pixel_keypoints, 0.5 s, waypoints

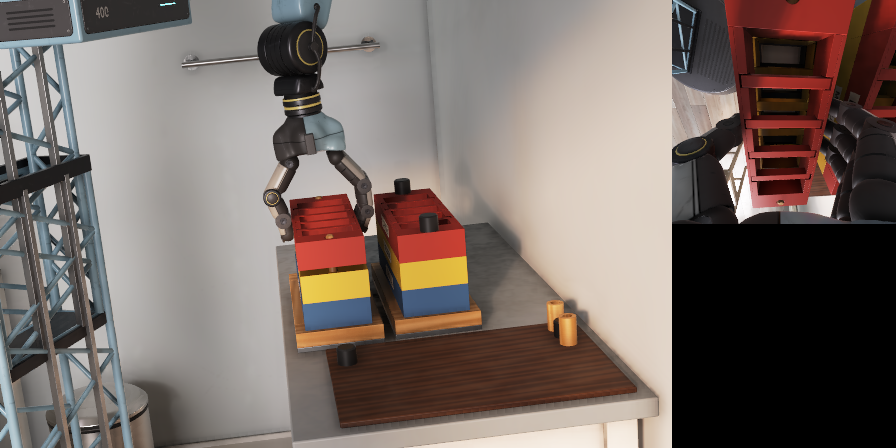R -20 -4 1649, 17 96 24, 98 -18 3, 94, tips 0 -60 176, 30 57 178, 0 57 178, -30 57 178. Base. Camera 537, -9 -97 -24

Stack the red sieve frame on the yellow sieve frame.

R474395501457512501518495501t500503500i500499500m500499500r500499500 B500500500
